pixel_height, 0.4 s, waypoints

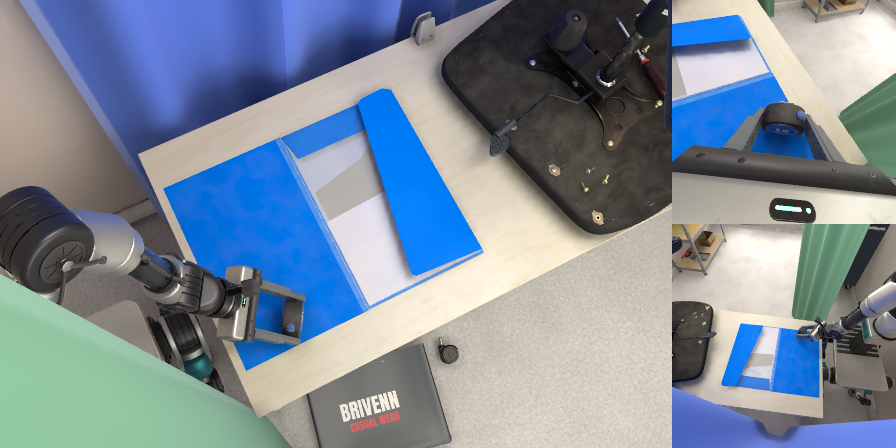R -29 1338 217, 68 73 -7, -10 0 -100, 72. Camera 1388, 4 96 29, 100 -4 0

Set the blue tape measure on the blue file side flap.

R351265078499479506490
